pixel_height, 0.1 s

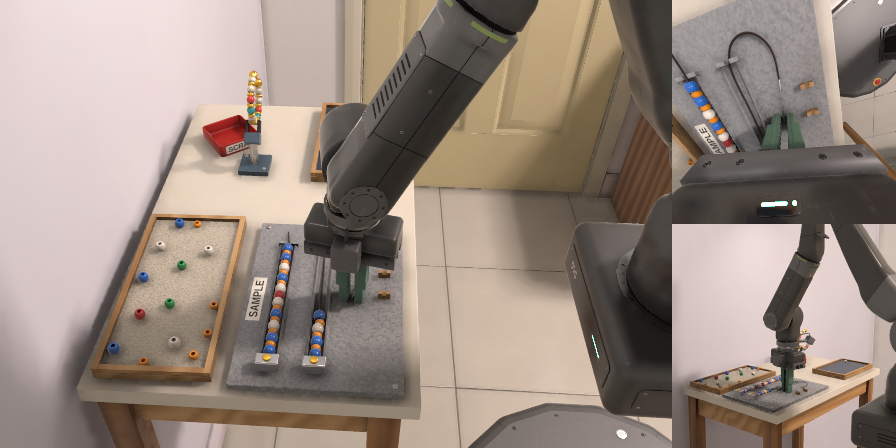R 18 625 585, 0 100 0, 96 0 -27, 8. Base. Camera 637, 0 66 75, 100 0 0

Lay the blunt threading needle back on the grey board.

R351288016500500500501
